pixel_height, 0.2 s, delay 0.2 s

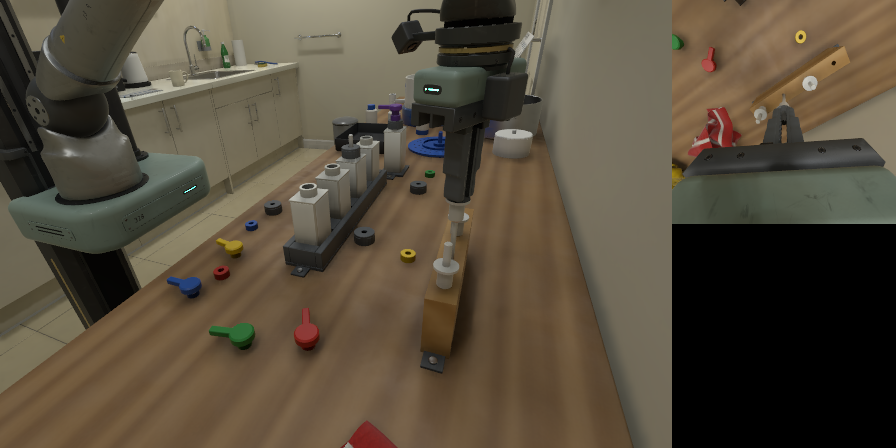R 123 157 347, 0 100 0, 79 0 62, 7. Base. Camera 330, -3 49 87, 100 7 0

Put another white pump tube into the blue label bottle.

R435108252500492501494 B500500500
